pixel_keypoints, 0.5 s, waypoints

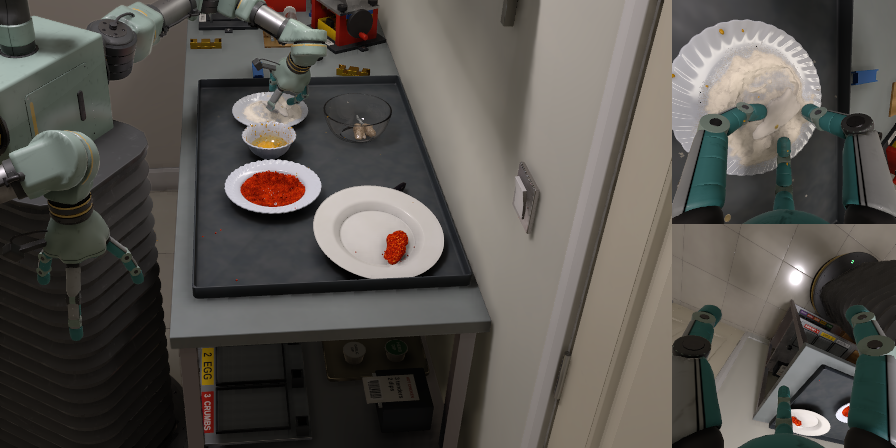R -376 105 1332, -3 81 59, -6 -59 81, 142, tips 0 -82 147, 71 41 147, -71 41 147. L -144 -318 2233, -35 41 84, -45 -86 23, 46, tips 0 31 147, 27 -15 147, -26 -15 147. Base. Camera 1108, 3 -81 -59

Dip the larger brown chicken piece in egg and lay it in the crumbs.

R240506500241657500260552500t500499500 L458286506437308504447334507t500492500i494504500m506504500 B500500500
